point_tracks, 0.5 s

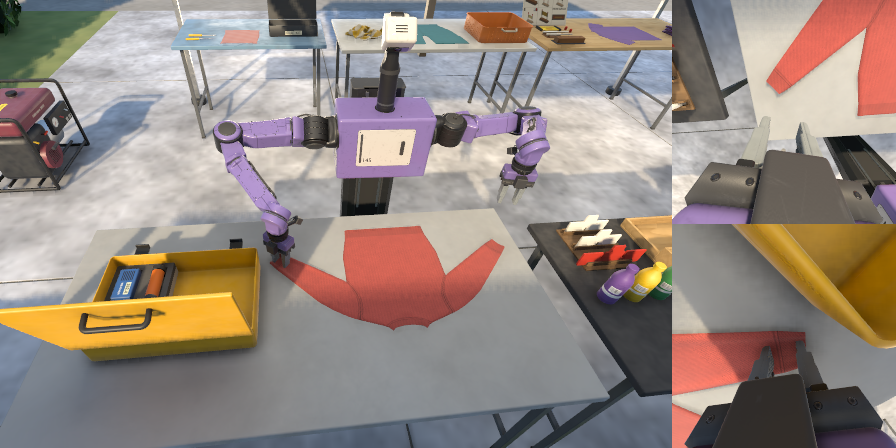R -189 125 1272, -3 72 70, -85 -39 36, 34. L 572 -84 1235, -3 71 70, -99 -13 9, 39. Base. Camera 999, 3 -71 -70
0: (277.3, 235.1, 1.189)
1: (286.2, 262.6, 1.263)
2: (273.8, 256.0, 1.282)
10: (520.1, 168.4, 1.151)
11: (497.4, 196.7, 1.238)
12: (515.6, 198.9, 1.232)
base: (0.000, 0.000, 0.000)

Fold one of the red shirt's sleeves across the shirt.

0: (278.5, 236.3, 1.188)
1: (286.0, 263.0, 1.264)
2: (276.3, 257.9, 1.279)
10: (520.2, 168.5, 1.151)
11: (497.4, 196.8, 1.237)
12: (515.6, 199.0, 1.232)
